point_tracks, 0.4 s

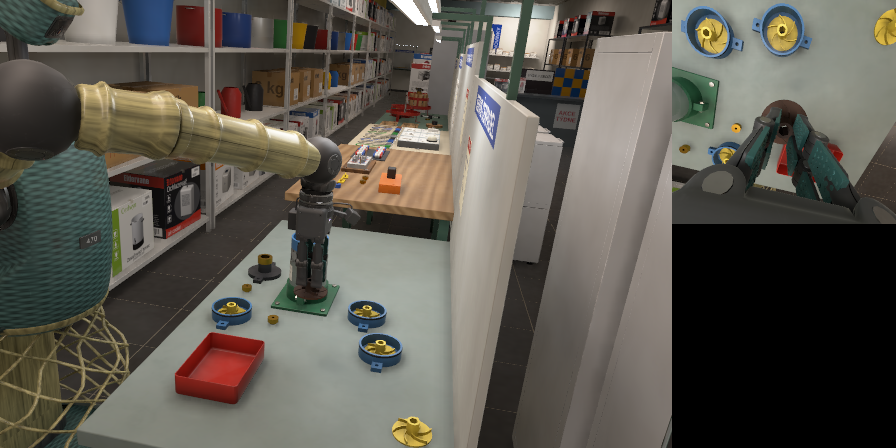R -49 101 1054, -7 94 32, -19 30 -93, 19. Base. Camera 1359, 7 -95 -32
0: (313.9, 216.4, 1.015)
1: (312.5, 270.0, 1.072)
2: (307.9, 277.7, 1.035)
base: (0.000, 0.000, 0.000)

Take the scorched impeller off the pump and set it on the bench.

0: (311.5, 276.5, 0.979)
1: (309.6, 330.2, 1.031)
2: (306.1, 337.5, 1.004)
